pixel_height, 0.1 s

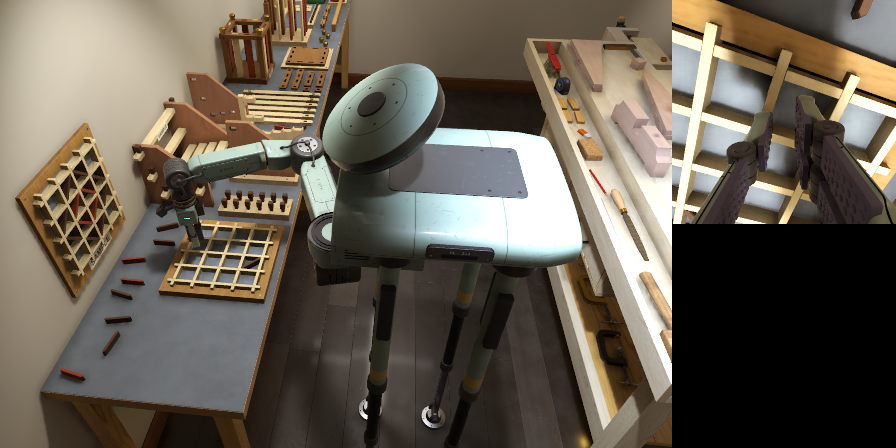R -439 1063 1091, 1 100 -1, -21 1 98, 17. Base. Camera 1133, -1 68 74, 100 1 0

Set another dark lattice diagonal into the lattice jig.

R177233070501517501500 B500500500
